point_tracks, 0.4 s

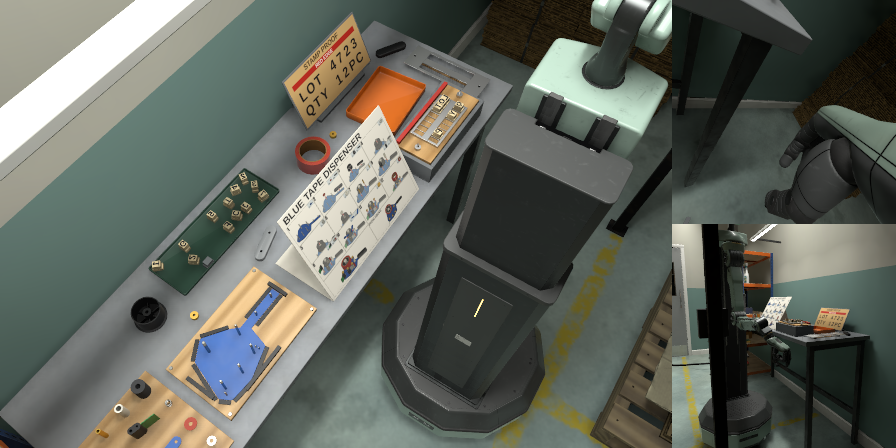R 654 -281 1957, 3 50 87, -8 -86 50, 21, tips 19 28 149, 20 84 150, 8 52 89, -13 48 80. Base. Camera 2296, -2 -50 -87
0: (545.6, 112.8, 1.853)
1: (536.9, 141.8, 1.947)
2: (533.8, 131.9, 1.967)
3: (0.019, 0.028, 0.149)
4: (0.020, 0.084, 0.150)
5: (0.008, 0.052, 0.089)
6: (-0.013, 0.048, 0.080)
base: (0.000, 0.000, 0.000)

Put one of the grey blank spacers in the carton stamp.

0: (544.3, 115.7, 1.865)
1: (535.7, 144.5, 1.959)
2: (532.6, 134.6, 1.979)
5: (0.007, 0.052, 0.089)
6: (-0.013, 0.048, 0.079)
